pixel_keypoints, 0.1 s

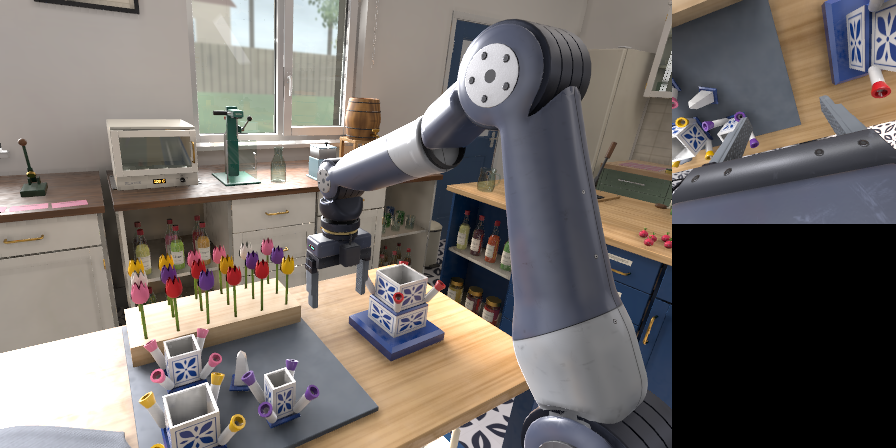R 3 132 751, -3 94 35, 86 -15 50, 94. Base. Camera 553, 5 -94 -34

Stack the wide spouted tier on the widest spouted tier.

R477533447446637447502614451 B500500500
